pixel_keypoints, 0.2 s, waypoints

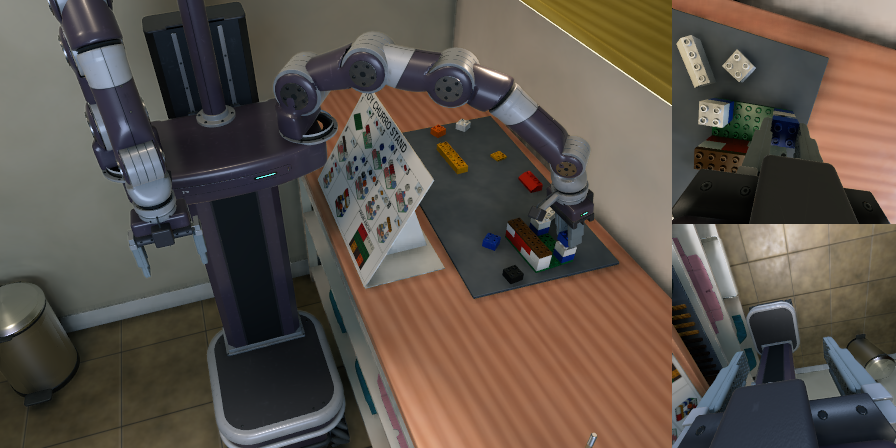R -298 69 1083, 6 75 66, -96 22 -17, 94. L 508 23 1276, 26 68 69, 33 61 -73, 30. Base. Camera 975, -6 -75 -66

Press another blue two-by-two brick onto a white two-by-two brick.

R323481500 L730457502732520510727512493 B500500500
